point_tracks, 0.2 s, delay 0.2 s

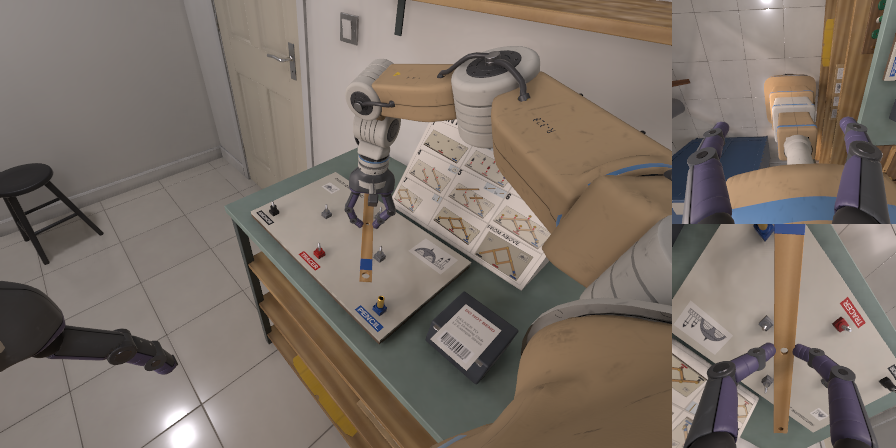R 73 -3 751, 0 74 68, -99 -7 7, 18, tips 0 -17 145, 0 17 146. L -209 153 256, 0 75 67, 76 -43 48, 126, tips 0 75 146, 0 -74 147. Base. Head -40 42. Camera 637, 0 -74 -67
0: (371.1, 177.8, 0.670)
1: (375.6, 222.2, 0.750)
2: (358.8, 221.1, 0.753)
3: (0.000, -0.017, 0.145)
4: (0.000, 0.017, 0.146)
10: (-59.1, 342.8, 0.176)
11: (160.3, 361.3, 0.291)
12: (-62.2, 499.6, 0.221)
13: (0.000, 0.075, 0.146)
14: (0.000, -0.074, 0.147)
base: (0.000, 0.000, 0.000)
head: (-0.700, 0.735)

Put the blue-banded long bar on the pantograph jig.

0: (373.3, 194.6, 0.703)
1: (374.4, 235.0, 0.784)
2: (364.4, 234.3, 0.786)
3: (0.000, -0.004, 0.139)
4: (0.000, -0.004, 0.137)
10: (-58.4, 342.9, 0.176)
11: (160.8, 361.3, 0.291)
12: (-61.7, 499.6, 0.221)
head: (-0.698, 0.735)
